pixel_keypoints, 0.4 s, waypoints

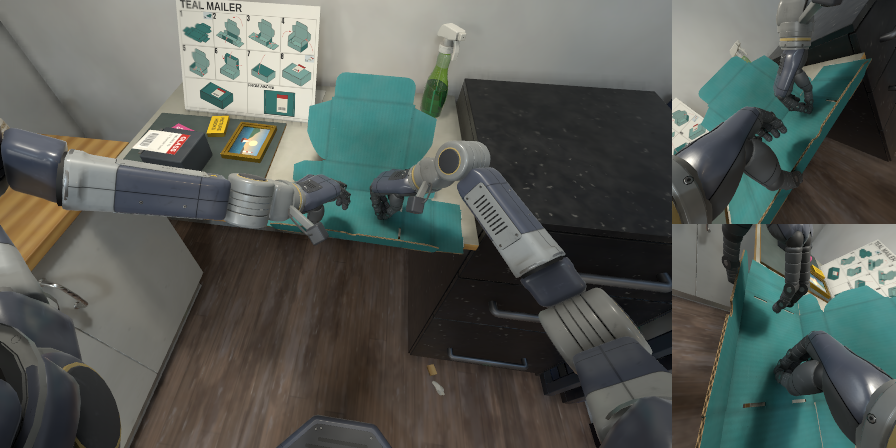R 109 -23 729, -1 61 80, -82 -46 34, 0, tips 15 43 123, 22 49 125, 5 47 123, -12 51 122, -28 53 109. L -10 -15 663, 16 46 87, -63 73 -26, 65, tips 16 -5 124, 21 -85 125, 4 -85 125, -13 -86 122, -28 -88 109. Base. Head 8 52. Camera 1475, 0 -62 -79

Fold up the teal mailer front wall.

R552435518549493514542488514t504528485i497485492m500495497r500501500l500500500 L492410577488480559507449561t497490500i500499500m500500501l500500500 B500500500 E500500
